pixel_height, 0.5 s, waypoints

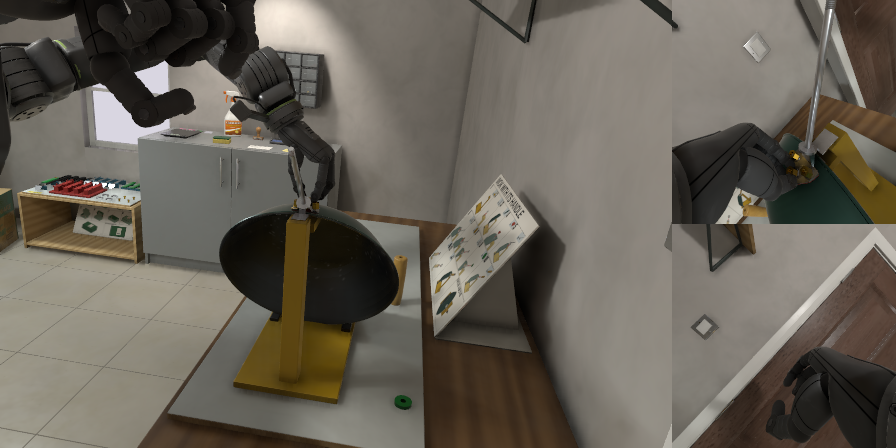R -61 29 265, 63 77 -10, 76 -64 -11, 11, tips 14 23 91, 14 56 92, 5 36 62, -8 34 55, -17 33 50. L -25 224 758, 0 100 0, -96 0 29, 3, tips 11 -30 104, 18 -48 106, 4 -45 104, -11 -40 102, -24 -42 92. Base. Camera 538, 3 33 94, 100 -8 0

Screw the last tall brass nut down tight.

R213097509500500500501t500500500i501499500m500500500r500500499l500500499 L309196314499528499497t501496499i499507498m500500500r500500500l500500500 B500500500
